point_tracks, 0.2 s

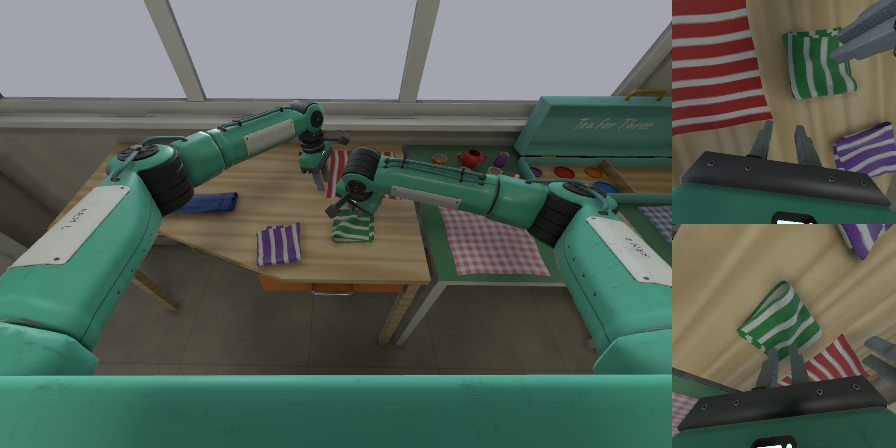R 58 -36 756, 2 37 93, -83 -52 22, 17. L -37 -125 814, 19 68 71, -39 71 -58, 32. Base. Head 0 52. Camera 1395, 0 -61 -79
0: (358.3, 189.6, 0.645)
1: (361.1, 213.5, 0.752)
2: (350.0, 206.8, 0.761)
10: (313.1, 147.0, 0.729)
11: (319.1, 187.3, 0.799)
12: (326.3, 176.5, 0.829)
base: (0.000, 0.000, 0.000)
head: (-0.002, 0.907)

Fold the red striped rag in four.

0: (365.8, 183.4, 0.655)
1: (366.8, 210.0, 0.759)
2: (356.8, 202.3, 0.769)
10: (314.4, 147.3, 0.730)
11: (320.8, 187.3, 0.801)
12: (326.8, 176.2, 0.832)
